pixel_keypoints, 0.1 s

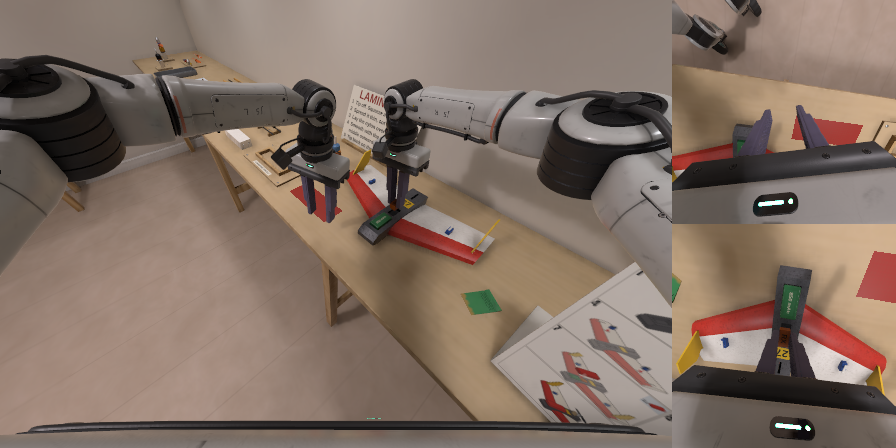R 167 -65 624, 14 69 71, -65 -48 59, 19. L -38 -29 568, 0 66 75, -85 -40 36, 46. Base. Head 0 49. Camera 505, 0 -66 -75

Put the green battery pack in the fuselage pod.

R561411507561468516556463498 L481423499 B500500500 E499500
